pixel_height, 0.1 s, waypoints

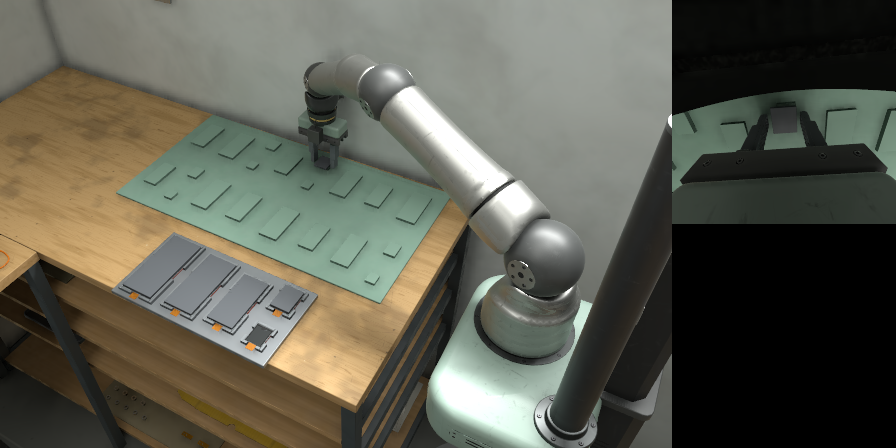R -43 964 1259, 1 100 0, 87 0 -50, 45. Base. Camera 990, -1 69 73, 100 1 0

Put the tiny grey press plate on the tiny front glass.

R323158026500500500484 B500500500
